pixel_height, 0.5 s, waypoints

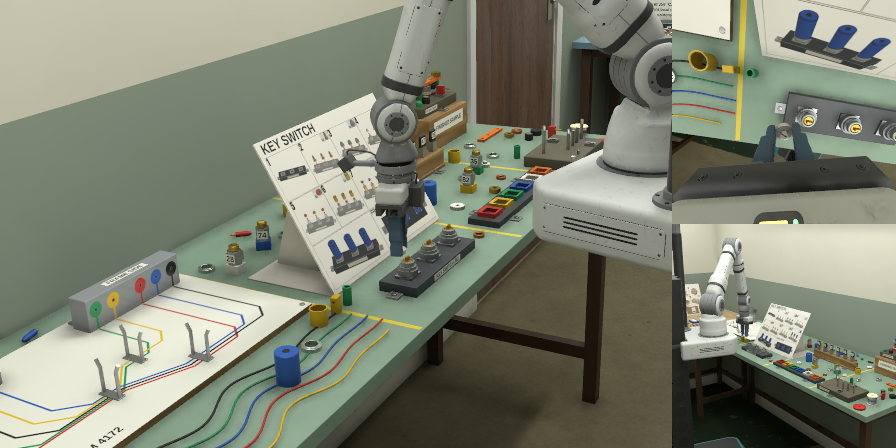R 74 588 1443, 0 100 0, 29 0 96, 23. Base. Camera 683, -2 35 94, 100 6 0

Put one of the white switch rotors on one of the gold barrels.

R405237094500452499492 B500500500
